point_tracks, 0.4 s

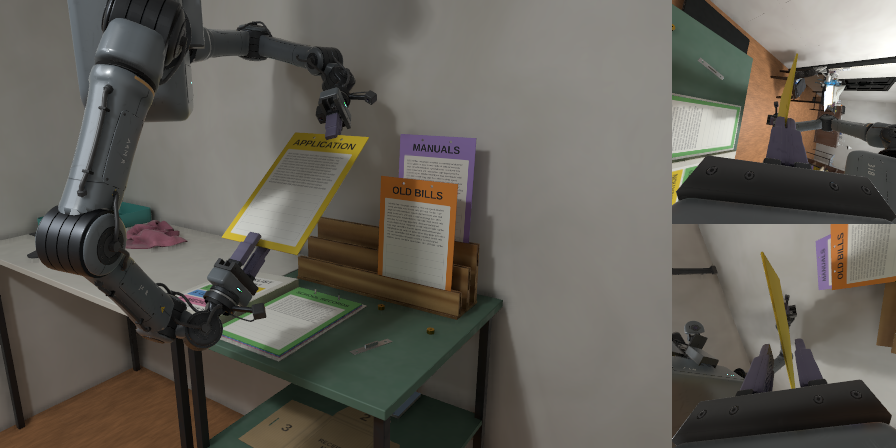R -162 42 1132, 45 -78 44, 38 61 69, 32. L -8 -205 1272, -7 76 -65, -37 -62 -69, 2. Base. Camera 595, -1 -96 -26
0: (225.8, 291.5, 1.079)
1: (250.8, 236.0, 1.114)
2: (262.7, 250.6, 1.150)
10: (335.1, 103.5, 1.350)
11: (329.7, 131.6, 1.265)
12: (333.3, 138.5, 1.280)
base: (0.000, 0.000, 0.000)

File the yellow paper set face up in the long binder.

0: (227.5, 288.9, 1.081)
1: (256.1, 238.2, 1.127)
2: (260.6, 243.9, 1.141)
10: (335.2, 103.6, 1.351)
11: (329.9, 131.7, 1.265)
12: (333.1, 138.1, 1.279)
